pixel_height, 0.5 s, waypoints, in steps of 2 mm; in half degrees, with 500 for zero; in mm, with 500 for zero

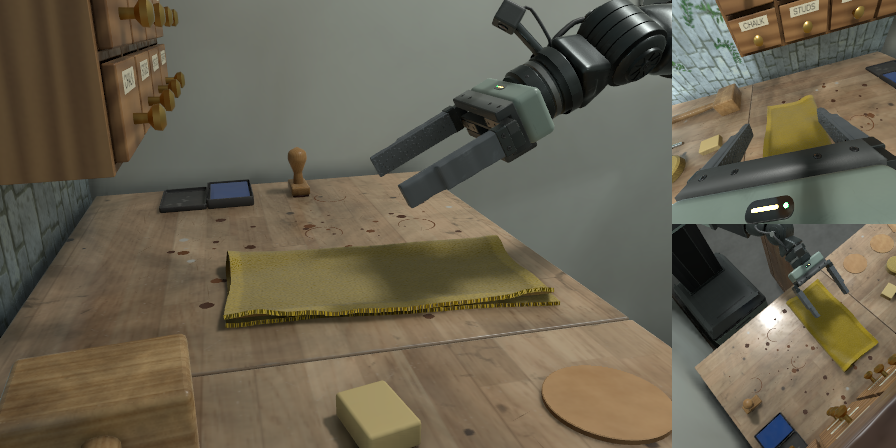R 59 149 583, -87 47 -14, -16 0 99, 110. Camera 1140, -1 32 95, 100 3 0

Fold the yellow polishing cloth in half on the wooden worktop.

R420171495500500500500
